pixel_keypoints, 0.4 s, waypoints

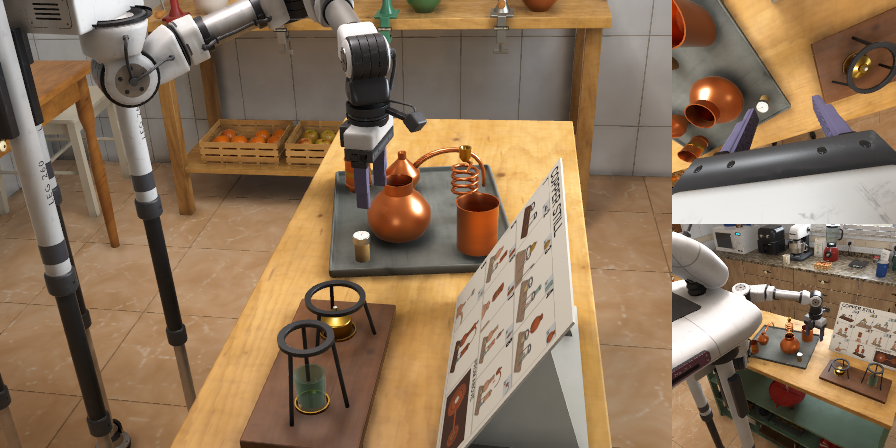R 59 -57 1332, 6 88 47, -35 46 -82, 76. Base. Camera 1592, -6 -88 -48

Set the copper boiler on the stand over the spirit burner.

R556319608565396602550429605 B500500500
